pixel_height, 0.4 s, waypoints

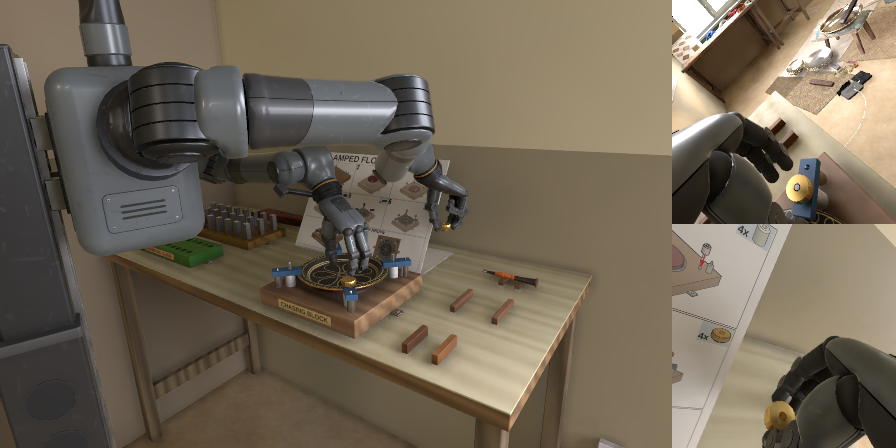R 248 325 1023, 0 100 0, 93 0 38, 22, tips 17 27 123, 25 66 124, 6 65 124, -14 43 56. L 1 342 839, 0 100 1, -66 -1 75, 46, tips 17 -16 123, 26 -79 125, 6 -78 125, -13 -41 66. Base. Camera 469, -1 29 96, 100 4 0

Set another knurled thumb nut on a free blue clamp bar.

R419226142500456500485t501511497i499494498m500494498r500500500 L325242136500450501501t500501500i500500500m500499500r500500500 B500500500
